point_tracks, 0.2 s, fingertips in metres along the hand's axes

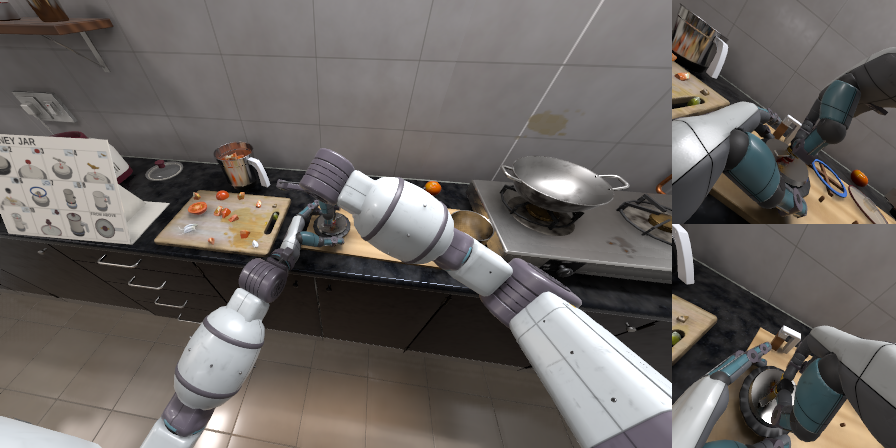R -9 -22 669, -1 68 73, 26 -70 66, 7, tips 25 39 133, 26 77 136, 9 56 78. L -17 10 684, 86 -9 51, 39 76 -52, 118, tips 24 -3 155, 38 -152 142, 7 -131 154. Base. Head 10 47. Camera 547, 0 -68 -73
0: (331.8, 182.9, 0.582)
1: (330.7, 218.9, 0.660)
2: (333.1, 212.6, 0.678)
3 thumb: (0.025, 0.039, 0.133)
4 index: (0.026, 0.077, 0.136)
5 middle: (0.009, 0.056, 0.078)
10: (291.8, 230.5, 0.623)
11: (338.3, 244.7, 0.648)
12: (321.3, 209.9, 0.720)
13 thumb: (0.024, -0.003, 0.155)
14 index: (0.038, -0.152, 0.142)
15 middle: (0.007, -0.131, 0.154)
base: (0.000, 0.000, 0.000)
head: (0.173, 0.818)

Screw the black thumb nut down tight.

0: (331.4, 183.5, 0.582)
1: (330.5, 218.3, 0.663)
2: (333.3, 214.0, 0.675)
3 thumb: (0.026, 0.057, 0.125)
4 index: (0.030, 0.058, 0.125)
10: (291.4, 230.4, 0.624)
11: (336.9, 242.4, 0.653)
12: (321.8, 211.7, 0.717)
13 thumb: (0.021, -0.028, 0.155)
14 index: (0.037, -0.152, 0.142)
15 middle: (0.007, -0.107, 0.155)
